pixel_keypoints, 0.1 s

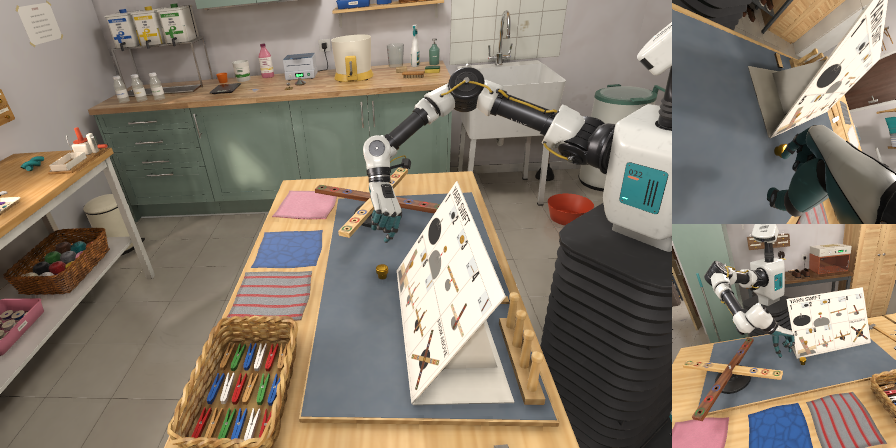R 124 22 1232, -24 85 47, 46 53 -71, 29, tips 15 16 124, 15 77 125, 6 43 74, -10 40 66, -21 39 60. Base. Camera 770, -10 -85 -51

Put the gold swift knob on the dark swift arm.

R553460485540512485546524487t500500500i500500500m500500500l500500500 B500500500
